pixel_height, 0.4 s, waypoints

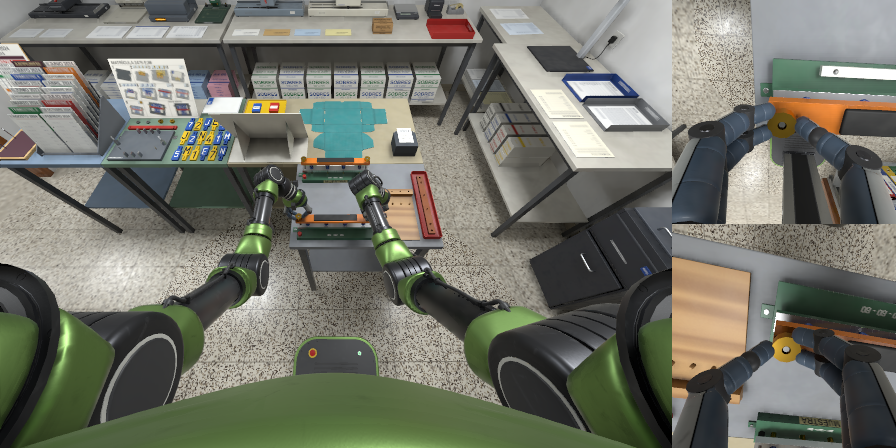R 152 838 524, -2 100 1, -96 -2 -28, 17, tips 0 -17 145, 12 16 146, -12 17 146. L -152 838 524, -1 100 0, 100 1 -4, 18, tips 0 18 145, 12 -17 147, -12 -17 146. Base. Camera 962, 0 87 50, 100 0 0

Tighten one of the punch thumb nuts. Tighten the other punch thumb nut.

R372215123499616500485t500516494i500490497m500490497 L298215123499622499485t500483493i500512496m500510497 B500500500
